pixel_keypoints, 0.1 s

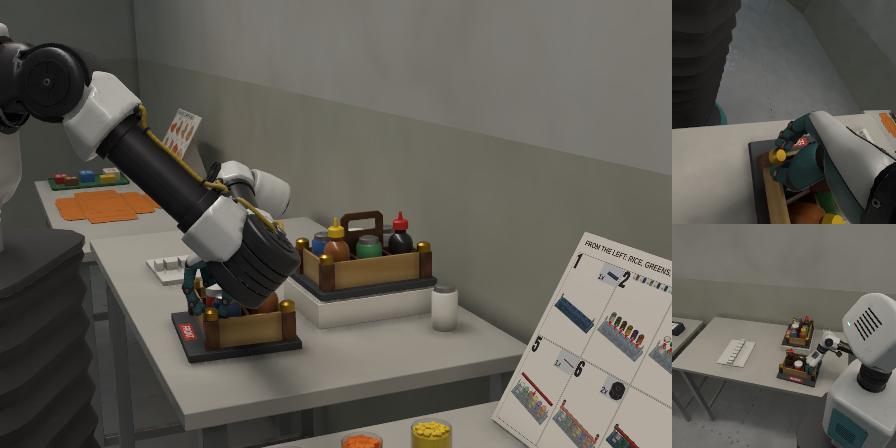R -216 142 1571, 2 97 23, -93 -6 35, 28, tips 15 23 124, 25 66 126, 7 67 125, -10 43 56, -22 42 51. Base. Camera 1431, -2 -97 -23

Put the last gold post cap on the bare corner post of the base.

R370513499389616498360612499t500499500i499506499m500504500r500498506l501498505 B500500500
